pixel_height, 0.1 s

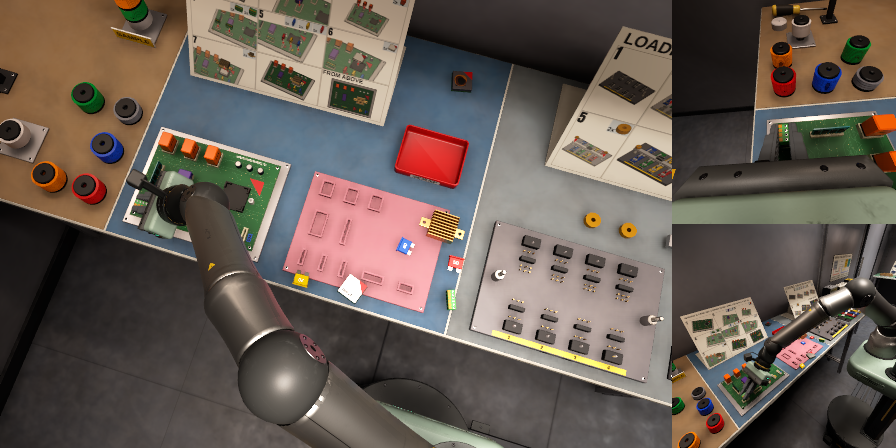R -362 997 292, -70 68 22, 29 0 96, 13. Base. Camera 1048, 0 97 25, 100 0 0

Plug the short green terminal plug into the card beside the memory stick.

R141204049500500500487
